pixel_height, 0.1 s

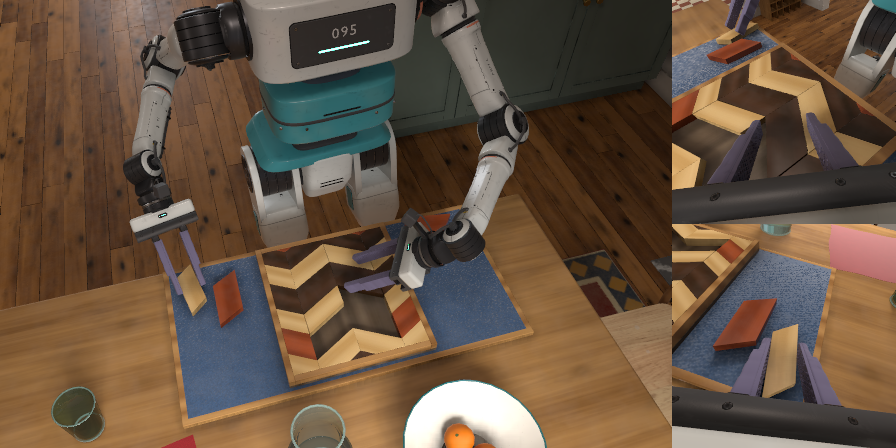R -313 1065 754, 36 64 -68, -88 0 -47, 38. L 31 1051 772, -75 64 20, 24 -1 97, 63. Base. Camera 1105, -1 76 65, 100 1 0

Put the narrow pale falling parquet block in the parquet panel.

R189278058500500500462 L358266067500499499505
